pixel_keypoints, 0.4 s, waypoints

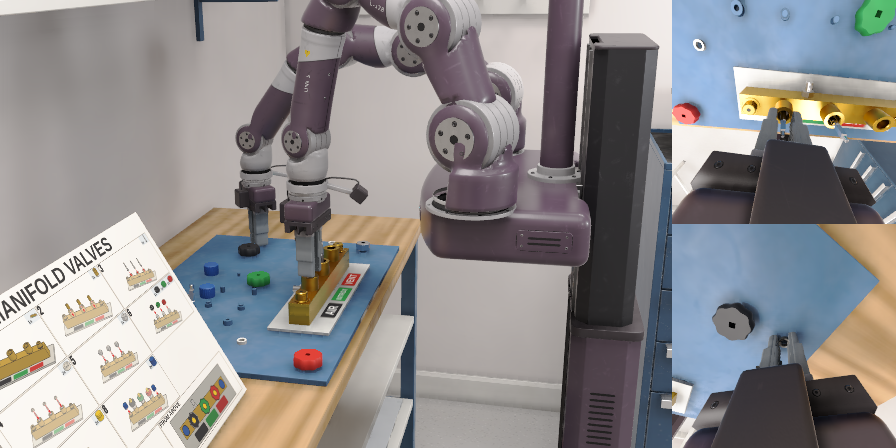R -167 31 1802, 1 95 30, -46 -26 85, 15. L -45 73 1423, 2 96 30, 33 -28 90, 20. Base. Camera 590, -2 -95 -30

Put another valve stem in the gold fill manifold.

R420440500425522502421518498 L470431493 B500500500
